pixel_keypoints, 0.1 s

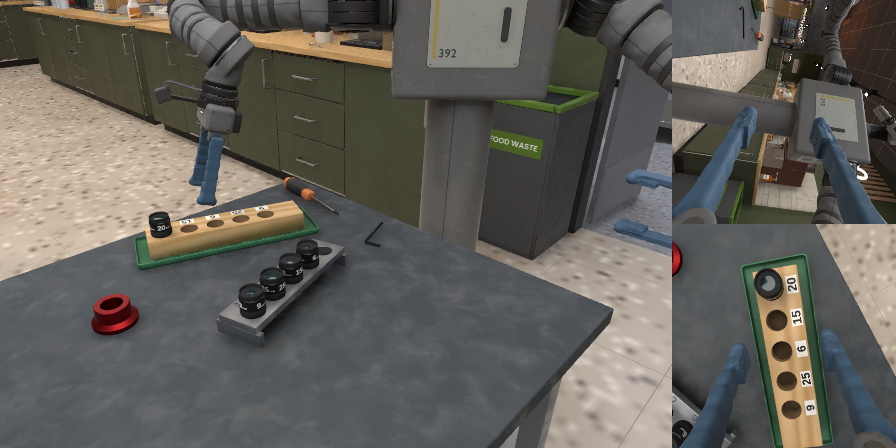R -250 -69 943, -25 91 34, -39 -41 83, 83. L 447 -31 753, -68 -32 66, -3 -89 -46, 64. Camera 1281, -1 -89 -46

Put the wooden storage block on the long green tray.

R377345495371453496362424496 L875506500
